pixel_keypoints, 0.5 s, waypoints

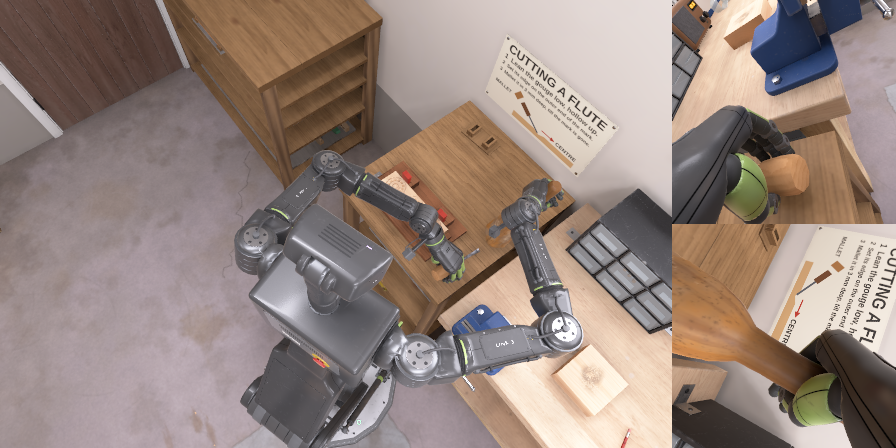R 598 -58 1352, 86 22 47, -9 -83 55, 0, tips 14 51 119, 21 47 124, 5 36 118, -13 47 122, -27 48 108. L 312 150 1442, 0 51 86, -81 -51 30, 26, tips -11 -25 119, 22 -63 124, 6 -69 126, -11 -75 123, -26 -71 109. Base. Camera 2278, -2 -42 -91

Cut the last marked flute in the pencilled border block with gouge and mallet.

R684451497714471498712462498t516535473i497472482m500499500l500501500 L611546502600569500608578503t514469492i499512496m500510497r500506499l500503500 B500500500
